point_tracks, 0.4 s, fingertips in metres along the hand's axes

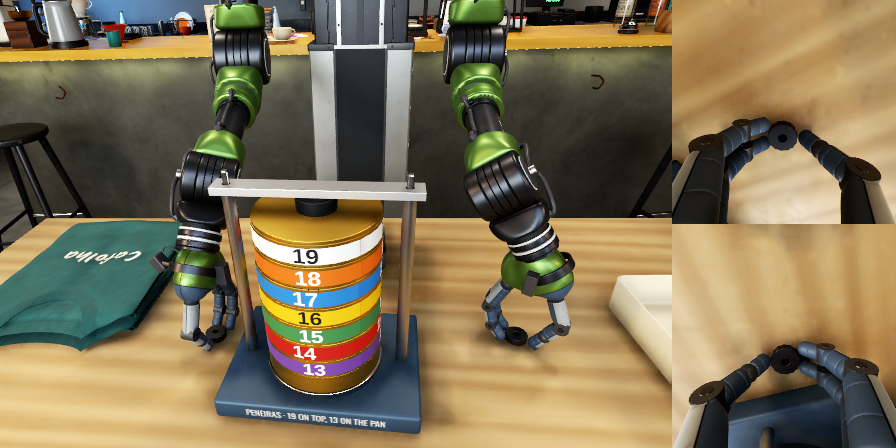R -188 166 677, 5 86 50, 29 -49 82, 30, tips 0 -23 146, 12 24 147, -12 24 146. L 273 163 654, 0 86 52, 82 30 -49, 30, tips 0 25 146, 12 -24 146, -12 -22 147. Base. Camera 485, -3 -88 -48
0: (197.8, 266.7, 0.617)
1: (205.0, 341.1, 0.657)
2: (221.9, 318.8, 0.698)
3 thumb: (0.000, -0.023, 0.146)
4 index: (0.012, 0.024, 0.147)
5 middle: (-0.012, 0.024, 0.146)
10: (536.6, 267.4, 0.592)
11: (534.7, 338.8, 0.642)
12: (500.3, 324.7, 0.666)
13 thumb: (0.000, 0.025, 0.146)
14 index: (0.012, -0.024, 0.146)
15 middle: (-0.012, -0.022, 0.147)
base: (0.000, 0.000, 0.000)

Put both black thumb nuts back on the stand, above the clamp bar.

0: (198.1, 267.4, 0.618)
1: (208.7, 337.2, 0.665)
2: (219.0, 323.5, 0.691)
3 thumb: (0.000, -0.017, 0.144)
4 index: (0.012, 0.020, 0.146)
5 middle: (-0.012, 0.020, 0.146)
10: (536.3, 268.3, 0.593)
11: (527.2, 336.6, 0.648)
12: (507.0, 328.3, 0.662)
13 thumb: (0.000, 0.023, 0.145)
14 index: (0.012, -0.016, 0.146)
15 middle: (-0.012, -0.018, 0.146)
